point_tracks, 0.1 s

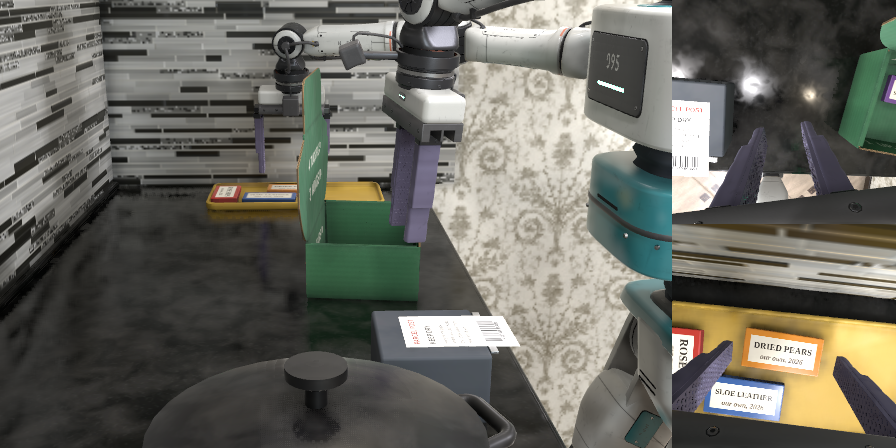R -88 -119 1660, 0 90 45, 100 1 -1, 116. L 84 -1 949, -8 92 37, -27 -38 88, 40. Base. Camera 1291, 0 -96 -28
0: (291.1, 109.3, 1.606)
1: (259.2, 164.9, 1.660)
2: (325.4, 165.4, 1.659)
10: (418.4, 123.2, 0.905)
11: (397.9, 212.7, 0.976)
12: (415.9, 232.2, 0.923)
base: (0.000, 0.000, 0.000)

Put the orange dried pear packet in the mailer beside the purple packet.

0: (290.6, 119.0, 1.611)
1: (259.0, 173.9, 1.666)
2: (324.9, 174.5, 1.664)
10: (418.3, 123.3, 0.904)
11: (397.9, 212.8, 0.976)
12: (415.9, 232.2, 0.923)
